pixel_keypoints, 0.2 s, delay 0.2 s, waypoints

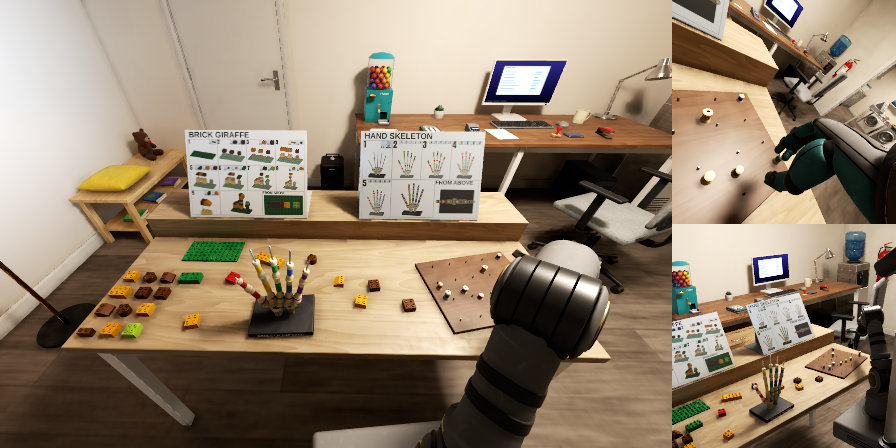R 525 160 685, -4 72 69, 81 -38 45, 25, tips 12 21 105, 20 58 105, 5 59 106. Base. Camera 1415, 0 -79 -62

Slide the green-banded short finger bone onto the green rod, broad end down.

R743556532706602529716589531t500500500m500500500 B500500500
